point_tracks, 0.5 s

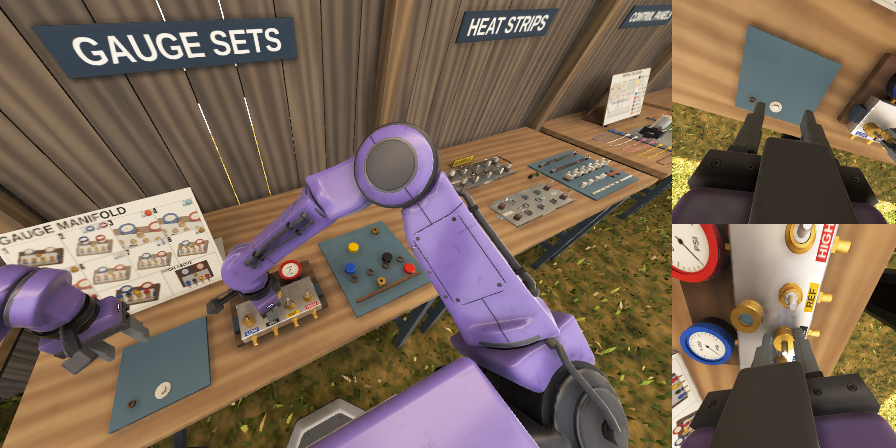R -176 227 586, 0 70 72, 69 52 -51, 27. L -430 245 460, 0 70 72, 82 -41 40, 50. Base. Camera 643, 0 -70 -72
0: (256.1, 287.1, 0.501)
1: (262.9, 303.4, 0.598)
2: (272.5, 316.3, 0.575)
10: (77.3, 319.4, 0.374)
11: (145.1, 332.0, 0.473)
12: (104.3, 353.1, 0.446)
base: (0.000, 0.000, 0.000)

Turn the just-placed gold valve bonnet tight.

0: (256.1, 287.4, 0.500)
1: (262.2, 301.4, 0.602)
2: (273.4, 318.3, 0.571)
10: (77.4, 319.3, 0.374)
11: (145.3, 331.8, 0.474)
12: (104.4, 352.9, 0.446)
